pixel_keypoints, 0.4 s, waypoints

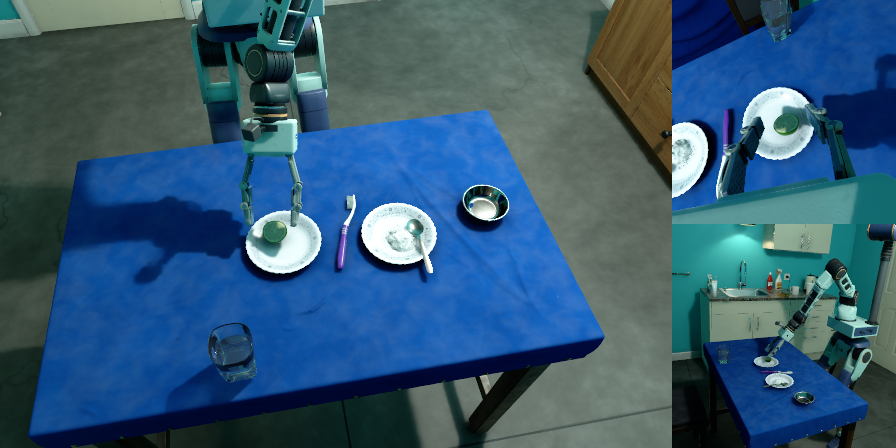R -125 -17 971, -2 96 27, -100 -3 2, 74. Camera 1609, -1 -59 -81

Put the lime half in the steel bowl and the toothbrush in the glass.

R435399505459492505412490505
